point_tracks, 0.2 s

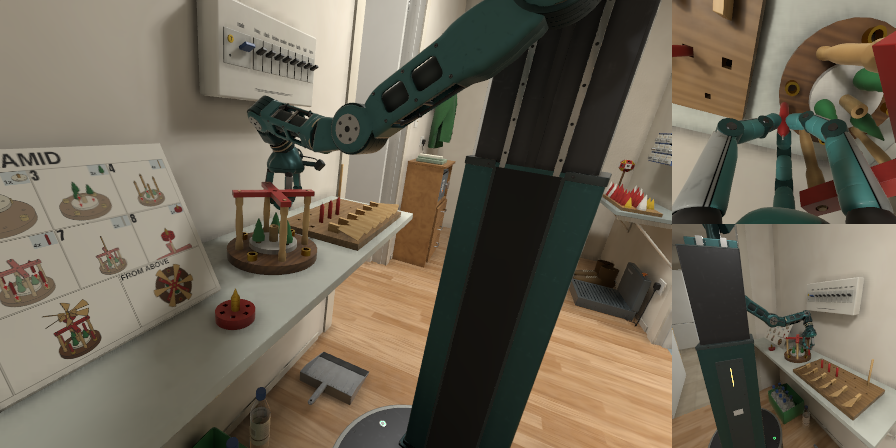R -141 -51 890, -9 94 32, -63 19 -75, 7, tips 0 -12 151, 10 6 150, -10 6 151. Base. Camera 1112, 9 -94 -32
0: (284.8, 159.9, 0.851)
1: (286.6, 203.5, 0.900)
2: (279.1, 205.1, 0.880)
3: (0.000, -0.012, 0.151)
4: (0.010, 0.006, 0.150)
5: (-0.010, 0.006, 0.151)
base: (0.000, 0.000, 0.000)

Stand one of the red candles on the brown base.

0: (288.1, 147.8, 0.842)
1: (290.5, 192.0, 0.897)
2: (279.8, 194.0, 0.866)
3: (0.000, 0.011, 0.136)
4: (-0.018, -0.010, 0.127)
5: (0.019, -0.011, 0.127)
